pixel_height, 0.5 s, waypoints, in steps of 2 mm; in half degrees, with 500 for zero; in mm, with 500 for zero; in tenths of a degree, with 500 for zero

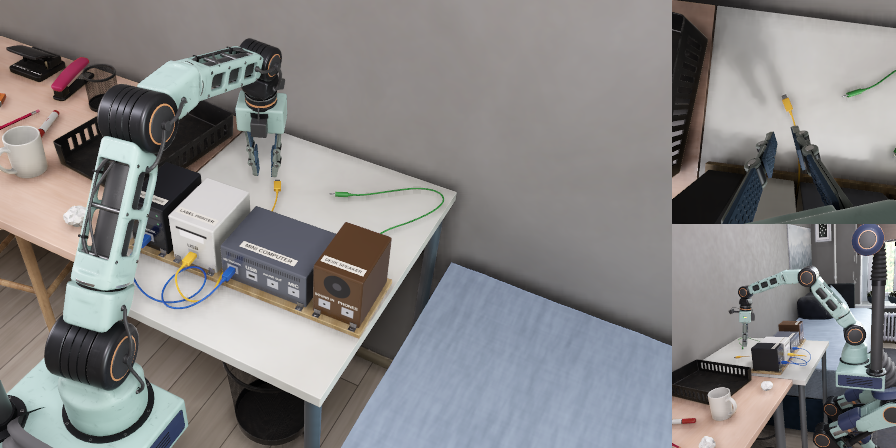R -118 965 1273, 0 99 14, 100 1 -7, 28. Base. Camera 1815, 2 66 75, 100 -4 0

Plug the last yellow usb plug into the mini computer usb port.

R274172402502493499500 B500500500
